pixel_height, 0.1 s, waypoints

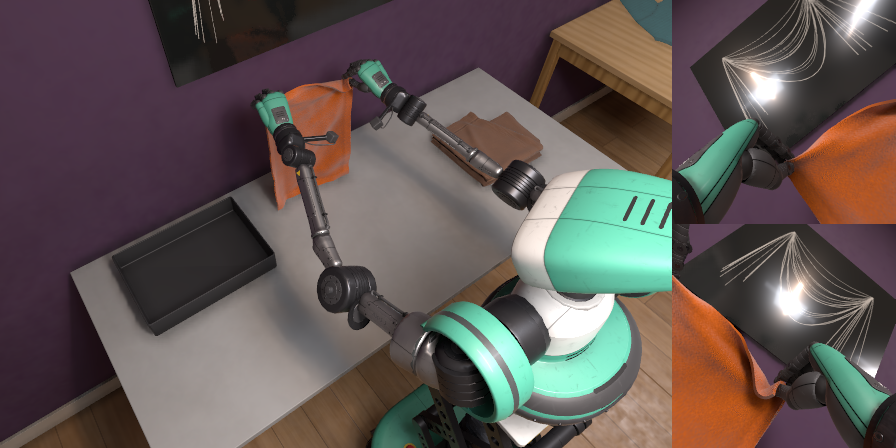R 30 879 1167, -58 50 64, -39 -86 33, 0, tips 16 40 125, 22 53 126, 3 46 125, -13 47 121, -27 49 109. L -175 844 1015, -42 51 75, 17 86 -49, 0, tips 16 -39 124, 22 -51 126, 5 -52 127, -13 -47 122, -28 -49 110. Base. Camera 1279, 0 80 60, 100 0 0

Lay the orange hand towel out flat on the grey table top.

R356088391500501500500t505543473i497472486m502489493r500501501l500500500 L278114429500500501500t505459476i496526486m499514491r500500500 B500500500
